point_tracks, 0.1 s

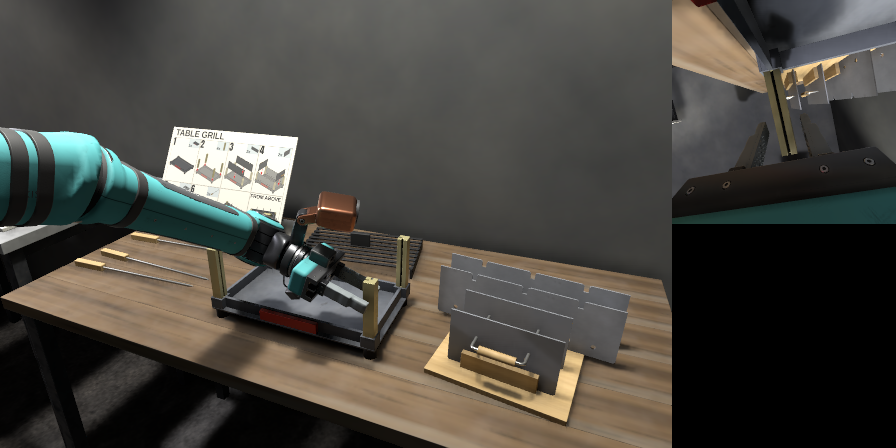R 51 122 796, 87 43 -25, 42 -36 83, 45. Base. Camera 546, -2 -92 -39
0: (304.4, 263.5, 0.826)
1: (357.9, 305.8, 0.769)
2: (372.1, 286.9, 0.822)
base: (0.000, 0.000, 0.000)

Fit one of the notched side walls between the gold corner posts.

0: (297.2, 254.2, 0.826)
1: (350.1, 296.0, 0.769)
2: (364.8, 277.8, 0.822)
